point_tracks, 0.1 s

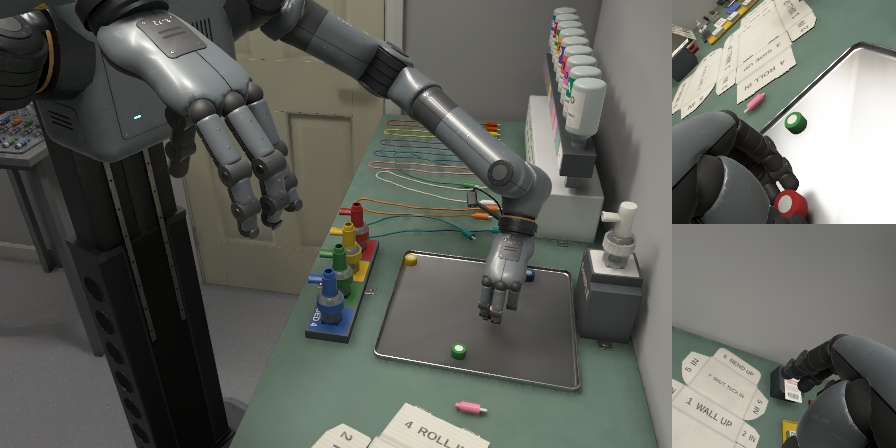R -89 -34 478, 4 84 53, 79 30 -53, 96, tips 17 -13 122, 29 106 124, 6 107 125, -18 107 121. L 277 147 1042, 4 84 53, 39 -51 77, 18, tips 17 -29 123, 25 -64 124, 6 -63 125, -13 -41 62. Base. Camera 729, -4 -85 -53
0: (200.9, 29.4, 0.414)
1: (177.7, 163.1, 0.509)
2: (277.7, 201.0, 0.447)
3: (0.017, -0.013, 0.122)
4: (0.029, 0.106, 0.124)
5: (0.006, 0.107, 0.125)
6: (-0.018, 0.107, 0.121)
10: (499.3, 250.8, 0.978)
11: (493.9, 300.0, 1.057)
12: (490.0, 313.4, 1.028)
13: (0.017, -0.029, 0.123)
14: (0.025, -0.064, 0.124)
15: (0.006, -0.063, 0.125)
16: (-0.013, -0.041, 0.062)
base: (0.000, 0.000, 0.000)

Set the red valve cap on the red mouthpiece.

0: (200.5, 28.9, 0.414)
1: (177.5, 162.6, 0.509)
2: (277.3, 200.3, 0.448)
10: (486.4, 232.2, 0.982)
11: (481.4, 285.1, 1.055)
12: (478.2, 293.0, 1.037)
13: (0.018, -0.036, 0.121)
14: (0.025, -0.060, 0.123)
15: (0.006, -0.059, 0.123)
16: (-0.013, -0.041, 0.059)
